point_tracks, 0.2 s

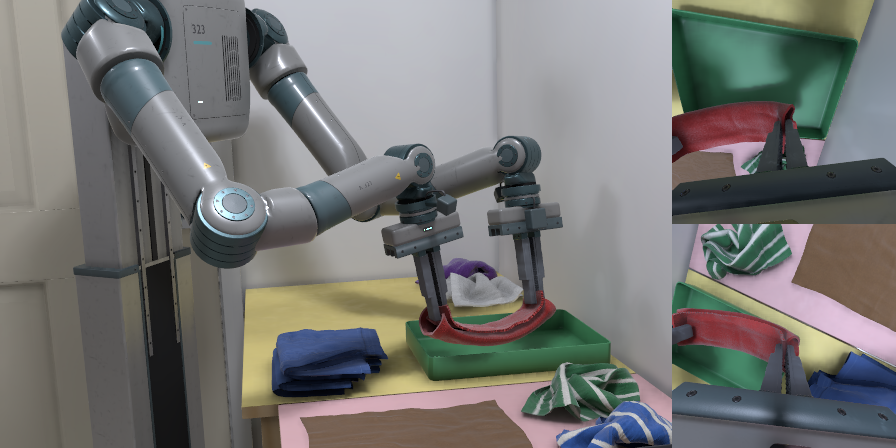R 177 151 1329, 22 96 18, -90 27 -34, 6. L 360 132 1400, 12 99 -1, 93 -11 36, 6. Base. Camera 1267, -5 -98 -17
0: (423.7, 244.3, 1.307)
1: (444.1, 308.3, 1.334)
2: (431.0, 313.0, 1.325)
10: (525.1, 230.0, 1.402)
11: (539.3, 294.6, 1.405)
12: (527.2, 296.6, 1.396)
base: (0.000, 0.000, 0.000)

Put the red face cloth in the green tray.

0: (431.7, 242.7, 1.332)
1: (450.5, 306.2, 1.357)
2: (436.5, 310.2, 1.351)
10: (534.5, 230.9, 1.404)
11: (551.0, 294.8, 1.407)
12: (537.8, 297.3, 1.401)
